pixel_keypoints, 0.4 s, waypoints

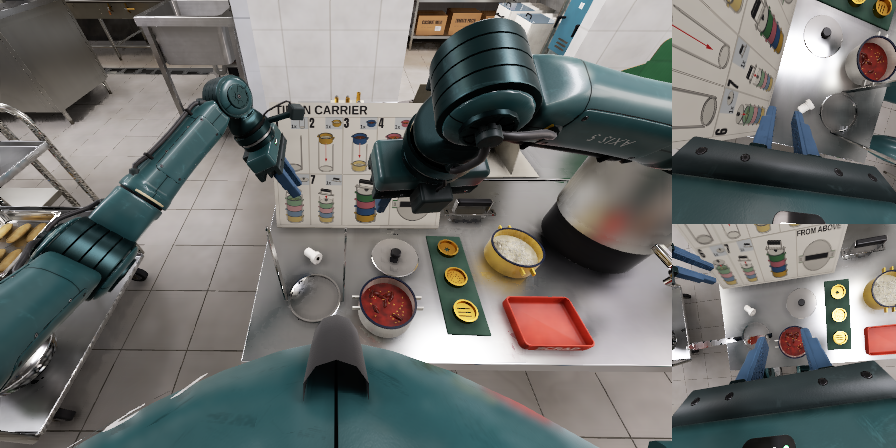R 90 -31 392, -4 30 95, 100 -7 6, 46. L -87 -80 600, 42 60 68, 5 74 -67, 23. Base. Head 0 48. Camera 560, 0 -67 -74

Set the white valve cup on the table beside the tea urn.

R595398498 L428388515459471494464441517 B500500500 E500499
